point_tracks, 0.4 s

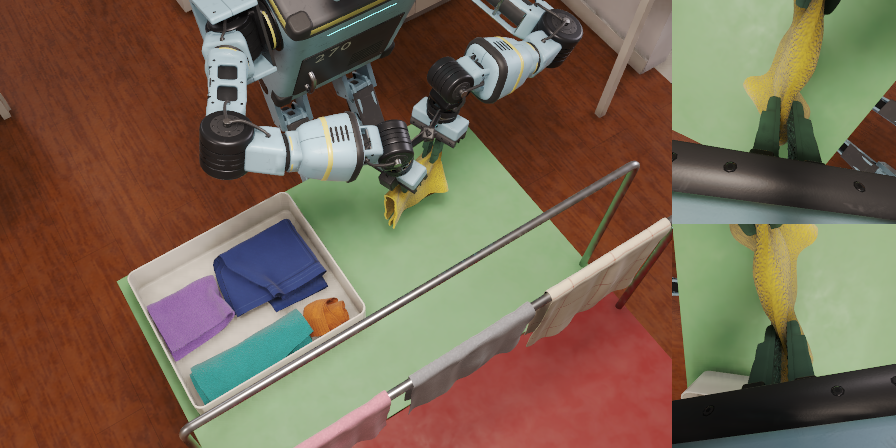R 141 -84 1625, 17 32 93, 78 54 -32, 8. L 205 -150 1659, -9 63 77, -78 -52 34, 9. Base. Camera 2372, -4 -49 -87
0: (396.0, 161.4, 1.513)
1: (395.9, 180.3, 1.629)
2: (406.5, 187.1, 1.620)
10: (440.4, 112.7, 1.566)
11: (424.0, 150.5, 1.664)
12: (435.0, 157.1, 1.654)
base: (0.000, 0.000, 0.000)

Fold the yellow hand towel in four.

0: (376.1, 155.3, 1.483)
1: (380.9, 176.4, 1.598)
2: (388.3, 184.0, 1.588)
10: (434.9, 116.2, 1.524)
11: (417.8, 152.8, 1.624)
12: (425.7, 160.3, 1.613)
